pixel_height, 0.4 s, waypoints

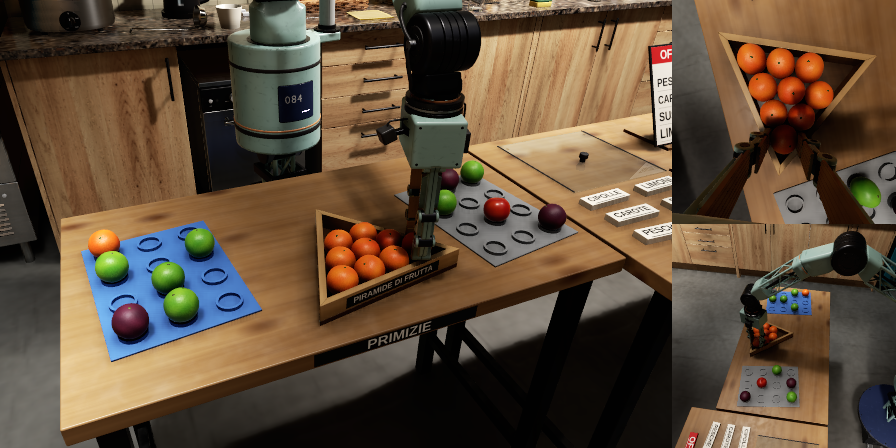R 156 522 791, 0 100 0, -6 0 100, 51. Base. Camera 591, 1 53 85, 100 -2 0

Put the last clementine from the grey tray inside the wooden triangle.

R417237067499500500515 B500500500
